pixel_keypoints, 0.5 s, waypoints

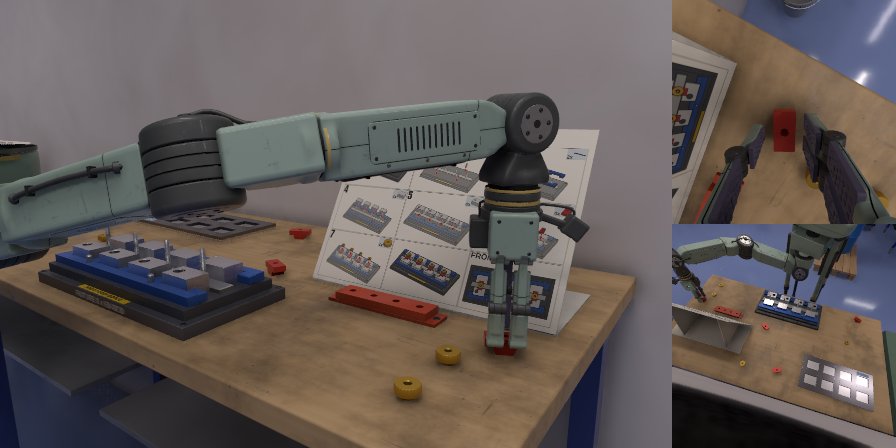R 210 124 657, 1 98 22, -20 21 -96, 42. Base. Camera 1164, -2 -98 -22

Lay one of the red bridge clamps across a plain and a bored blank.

R672515502664643492668666513 B500500500
